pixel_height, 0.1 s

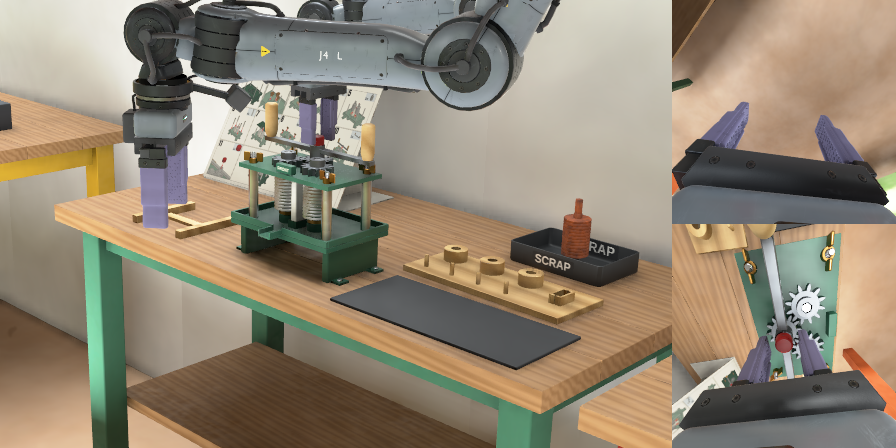R -23 440 1969, 0 100 0, -68 0 -74, 40. L -197 380 1296, 0 100 0, -9 0 -100, 94. Camera 673, 1 29 96, 100 -2 0

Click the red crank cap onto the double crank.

R316127247500500500540 L165204293
